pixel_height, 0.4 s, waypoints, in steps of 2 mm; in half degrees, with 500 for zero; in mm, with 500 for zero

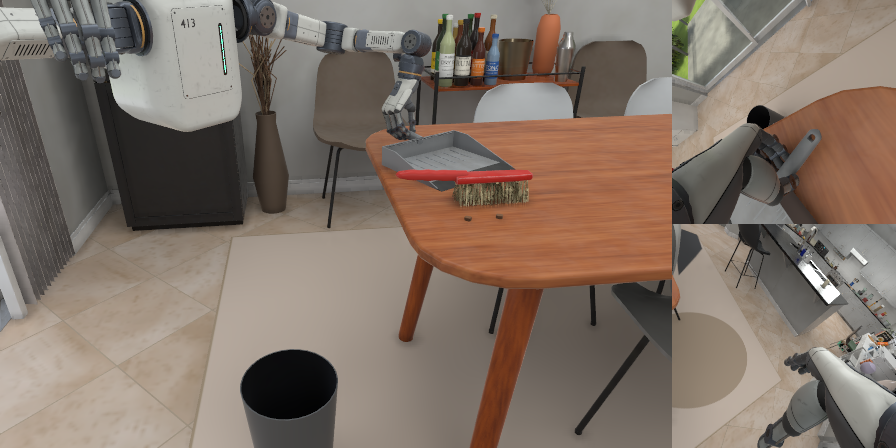R -290 87 626, -1 100 0, 57 1 -82, 96, tips 15 -12 123, 21 106 124, 4 106 125, -13 107 122, -28 104 102. L 180 376 1299, 40 91 3, 87 -39 31, 18, tips 19 -30 124, 21 -65 126, 4 -62 125, -12 -55 120, -28 -59 110. Camera 1190, -1 44 90, 100 2 0

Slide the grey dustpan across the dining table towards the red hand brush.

R096061551 L408132407502527499485t490467485i499520492m500507497r500500500l500500500
